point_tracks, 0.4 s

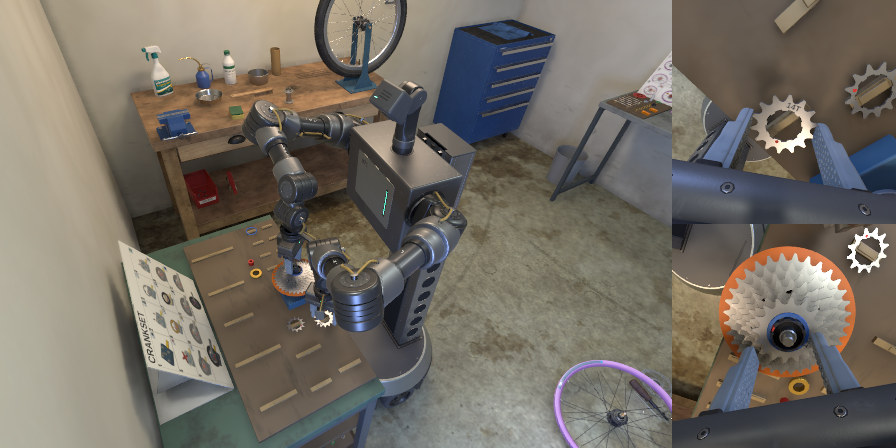R -132 122 1208, -5 73 68, -33 63 -70, 53. L -35 282 1185, -5 73 68, -92 -29 25, 59. Base. Camera 1905, 4 -73 -68
0: (291.5, 234.6, 1.127)
1: (297.4, 254.1, 1.234)
2: (287.7, 270.5, 1.183)
10: (324.6, 291.7, 1.103)
11: (311.8, 311.1, 1.195)
12: (335.5, 320.2, 1.175)
base: (0.000, 0.000, 0.000)

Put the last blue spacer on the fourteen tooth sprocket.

0: (276.4, 213.9, 1.168)
1: (282.9, 234.4, 1.275)
2: (273.9, 249.7, 1.223)
10: (316.8, 265.0, 1.073)
11: (306.9, 286.9, 1.165)
12: (325.8, 296.3, 1.143)
